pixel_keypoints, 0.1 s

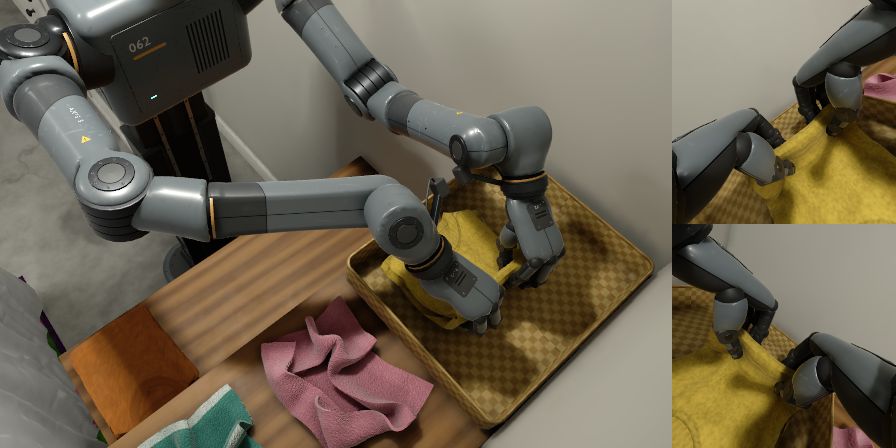R 203 121 794, 17 45 87, 78 48 -40, 3, tips 18 40 122, 25 60 125, 6 60 124, -13 54 121. L 269 80 821, -10 66 74, -47 -69 55, 3, tips 16 -35 124, 24 -53 125, 6 -54 126, -13 -49 122. Base. Camera 2010, 2 -49 -87

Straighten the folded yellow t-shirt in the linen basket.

R644589502633625501643635503t502519492i499485494m500494498r500500499 L708512501672579500680592503t503473489i499516493m500510496r500501499 B500500500
